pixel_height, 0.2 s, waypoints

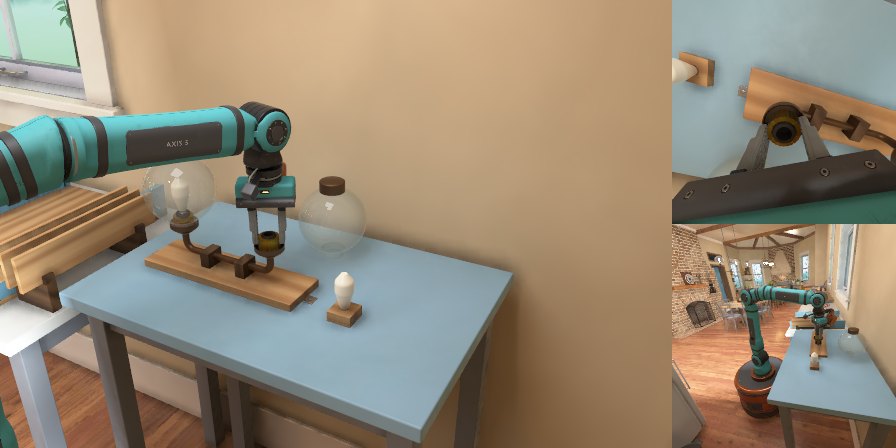R -138 577 1110, 0 100 0, -100 0 -1, 41. Base. Camera 698, 0 44 90, 100 1 0

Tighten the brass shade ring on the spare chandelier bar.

R268236121500562500494 B500500500
